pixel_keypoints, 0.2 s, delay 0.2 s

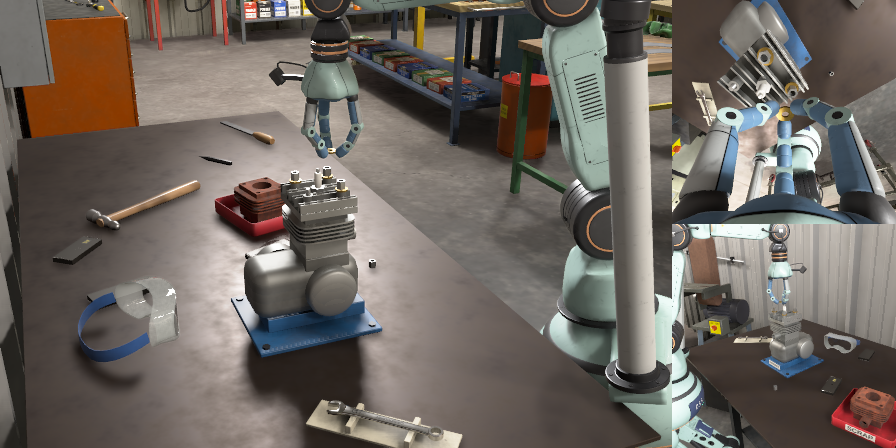R -10 -128 1272, 0 91 42, 73 -29 62, 17, tips 0 -15 146, 15 8 146, -14 9 147. Base. Camera 711, 0 -91 -41

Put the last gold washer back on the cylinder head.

R470298454467411457476405452t500504498i496497498m506497498 B500500500
